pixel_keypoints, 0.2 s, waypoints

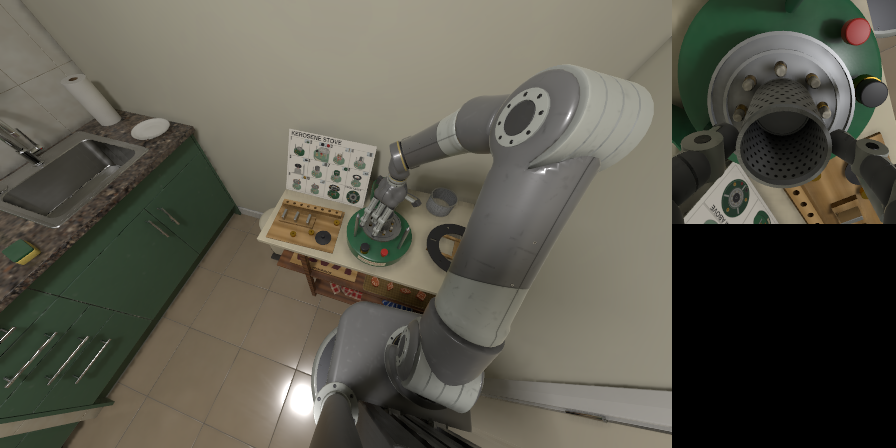R 188 -41 863, -2 55 83, -71 58 -40, 69, tips 0 -48 176, 30 97 176, 0 45 178, -30 96 176. Base. Camera 1709, 0 -54 -84

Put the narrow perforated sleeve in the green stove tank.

R556446478556467484540490477t500496500i500516490m500506500r500517490 B500500500
